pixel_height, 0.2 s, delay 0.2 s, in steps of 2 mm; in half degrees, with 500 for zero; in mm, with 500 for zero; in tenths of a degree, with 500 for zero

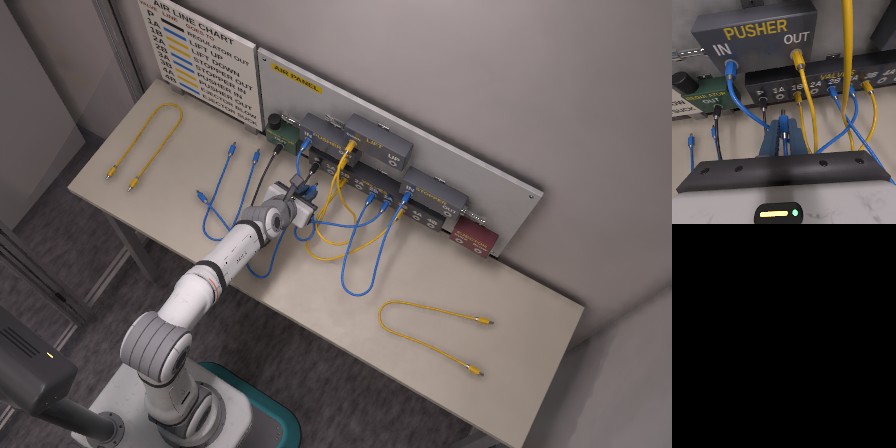R -4 1500 706, 44 65 63, 82 0 -57, 12. Base. Camera 2536, 4 92 39, 100 -4 0

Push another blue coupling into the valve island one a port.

R319185489500491500488 B500500500
